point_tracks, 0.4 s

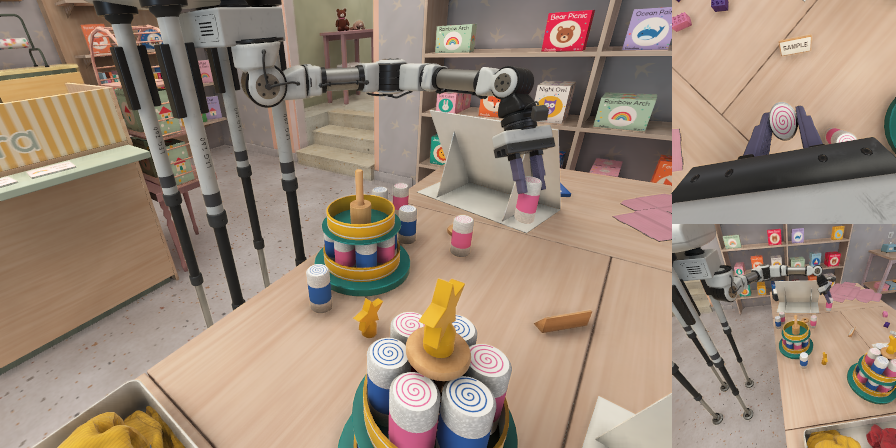R 415 -80 752, 17 99 -2, -97 17 -17, 33. Base. Camera 1274, -6 -87 -49
0: (519.8, 130.0, 0.754)
1: (540.8, 183.5, 0.756)
2: (519.0, 187.2, 0.748)
base: (0.000, 0.000, 0.000)

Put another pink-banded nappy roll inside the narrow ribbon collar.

0: (509.6, 121.1, 0.742)
1: (523.4, 177.8, 0.738)
2: (498.3, 178.5, 0.743)
